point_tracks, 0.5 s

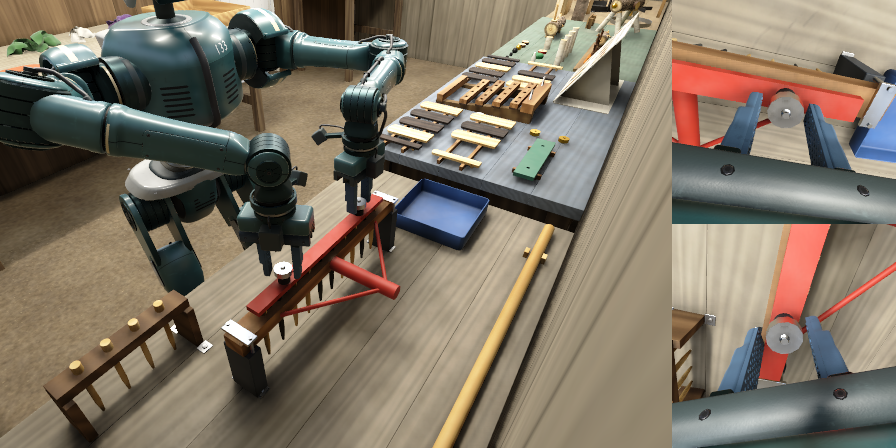R -91 76 726, 2 79 61, 99 7 -12, 41. L 47 -46 879, 1 79 62, 59 -50 63, 41. Base. Camera 702, -1 -79 -61
0: (274.2, 210.4, 0.653)
1: (264.3, 266.2, 0.730)
2: (299.2, 269.1, 0.723)
10: (359.4, 148.5, 0.805)
11: (365.9, 193.9, 0.898)
12: (349.4, 207.8, 0.860)
base: (0.000, 0.000, 0.000)

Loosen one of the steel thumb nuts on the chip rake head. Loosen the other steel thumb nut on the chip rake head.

0: (274.6, 210.1, 0.654)
1: (278.3, 264.2, 0.733)
2: (284.8, 270.8, 0.720)
10: (358.9, 148.5, 0.805)
11: (362.6, 200.2, 0.881)
12: (352.7, 201.3, 0.878)
